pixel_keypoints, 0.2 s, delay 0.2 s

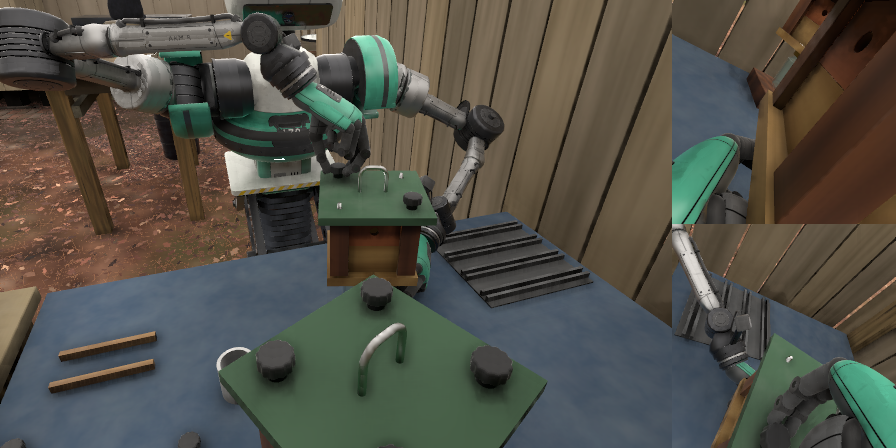R 4 -94 658, -1 85 52, 99 6 -8, 18, tips 14 28 124, 24 62 126, 7 61 125, -10 40 59, -21 39 53. L 64 102 719, -91 41 -10, -31 -49 82, 78, tips 15 1 125, 24 -92 126, 6 -92 126, -10 -43 56, -22 -42 51. Base. Camera 513, 0 -86 -51

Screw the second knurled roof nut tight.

R502298501497407510506415490t505517495i498489496m500493497r500501498l500501499 L595542500526564492544606509t501464498i499520500m500519498r500500500l501500500 B500500500
